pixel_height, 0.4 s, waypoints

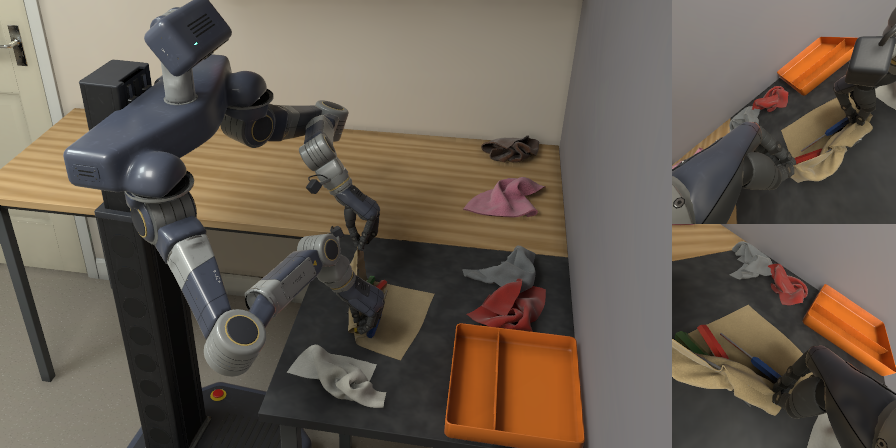R 43 1089 1317, -12 97 20, 98 14 -11, 0, tips 16 37 125, 22 49 125, 8 48 126, -13 47 122, -28 49 109. L 43 1001 1489, -3 100 -9, -95 0 33, 0, tips 16 -43 125, 24 -51 126, 4 -46 124, -13 -47 122, -27 -49 109. Base. Camera 1129, -1 54 84, 100 1 0

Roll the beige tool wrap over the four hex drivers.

R358313056500500500500t504537481i496480490m497490494r500501500l500500500 L359242128t501479490i496515494m501504498r500500500 B500500500
